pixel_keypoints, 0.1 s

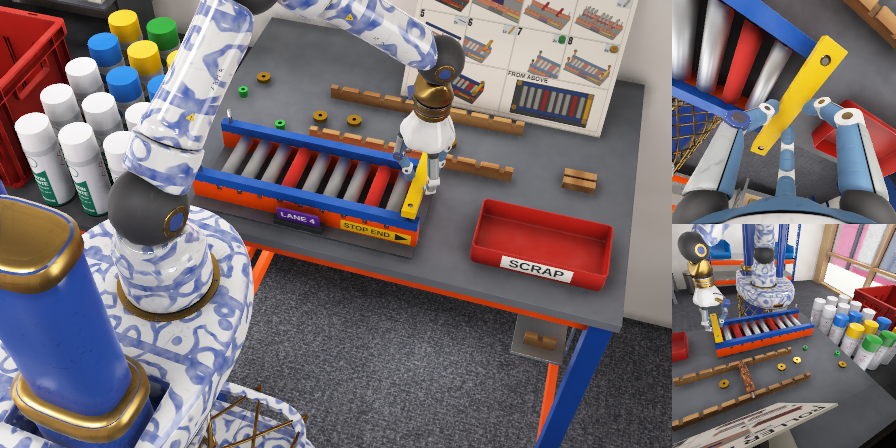R 148 -85 1369, -4 65 76, 95 26 -17, 32, tips 0 -14 150, 22 19 148, -22 19 147. Base. Camera 1077, -1 -66 -75

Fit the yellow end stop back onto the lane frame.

R590352501571423500591431501t500541469i487470488m515468486 B500500500
